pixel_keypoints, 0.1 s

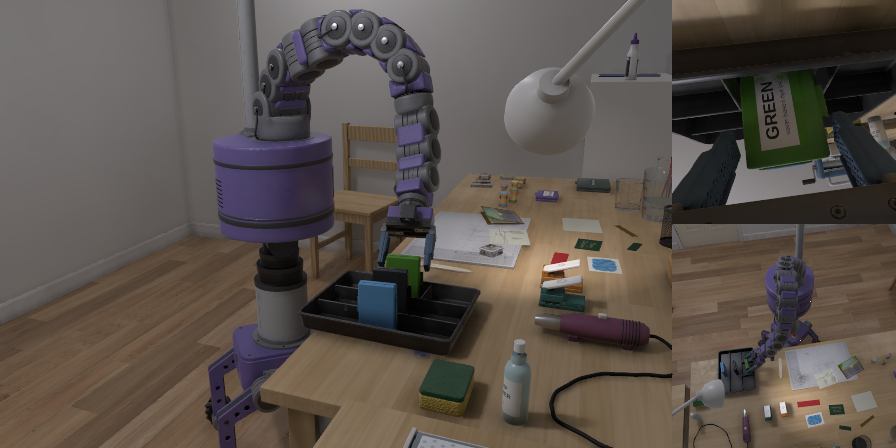R 141 78 1169, -20 84 -50, 95 5 -29, 83. Base. Camera 498, -3 -96 -29

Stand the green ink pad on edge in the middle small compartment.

R574484500540552501594559499 B500500500
